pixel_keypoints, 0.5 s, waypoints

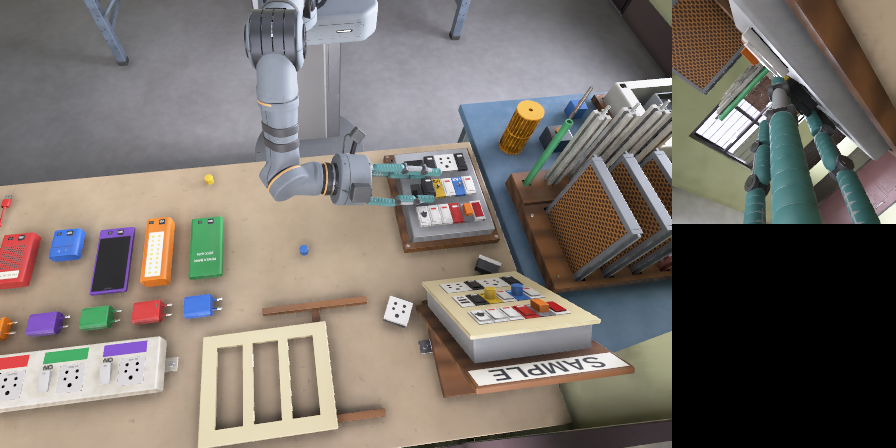R 189 -86 854, 97 0 26, -23 51 83, 52. Base. Camera 773, 1 -49 -87

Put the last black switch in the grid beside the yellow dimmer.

R535435502598420496582454506 B500500500
